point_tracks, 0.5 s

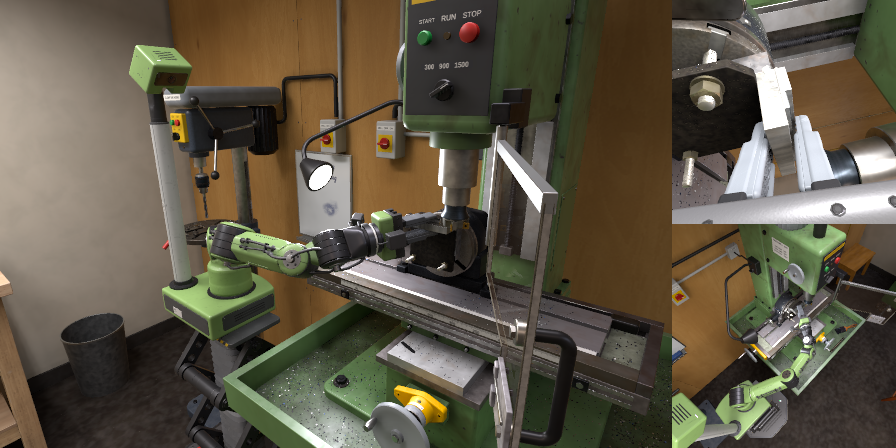R 201 1 859, 94 -23 24, -14 -93 -34, 22. Camera 695, -2 -95 -30
0: (377.1, 236.3, 0.830)
1: (429.0, 232.3, 0.867)
2: (427.9, 214.0, 0.852)

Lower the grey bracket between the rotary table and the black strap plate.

0: (377.7, 240.0, 0.833)
1: (429.2, 241.1, 0.874)
2: (428.4, 215.1, 0.854)
